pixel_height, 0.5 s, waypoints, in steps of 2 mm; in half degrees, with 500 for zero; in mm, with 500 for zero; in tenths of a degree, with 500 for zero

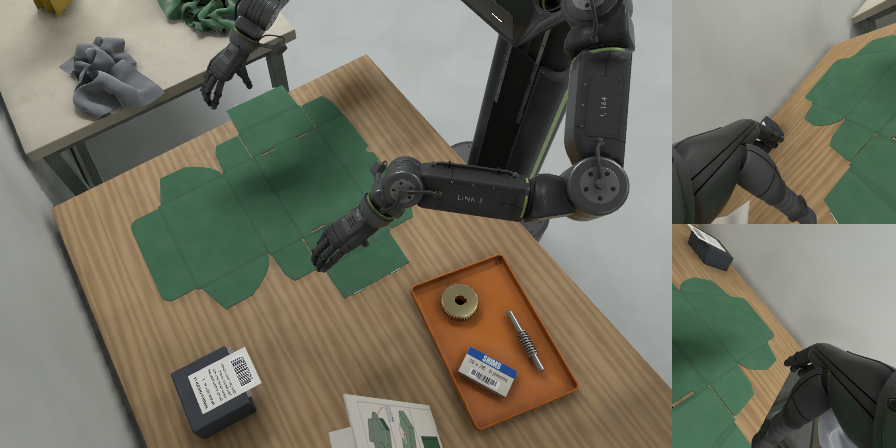R -290 944 875, -14 99 -5, -74 -14 -65, 81, tips 13 -10 103, 18 89 104, 3 90 105, -11 90 102, -24 88 86. L -46 942 476, -11 99 -10, 92 14 36, 81, tips 13 10 103, 18 -89 104, 3 -90 105, -11 -90 102, -24 -88 86. Base. Camera 1872, -5 87 49, 100 6 0

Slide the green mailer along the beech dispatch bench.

R229097463501500500500t500500500 L339254462501500500500 B480482482
